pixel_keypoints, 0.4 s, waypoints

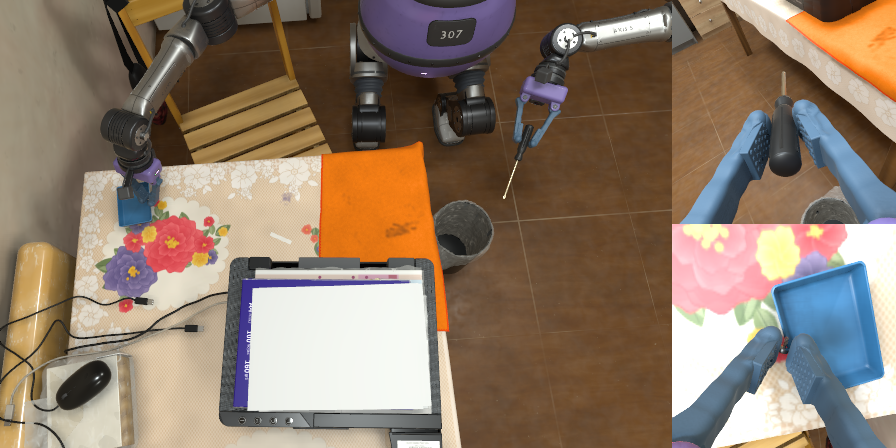R -421 -60 1189, -8 58 81, -95 -30 12, 6. L 403 -181 1128, -33 94 8, -93 -33 13, 15. Camera 1142, -2 -32 -95

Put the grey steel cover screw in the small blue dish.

R289407520304469509290463510 L707291500682370499691373501
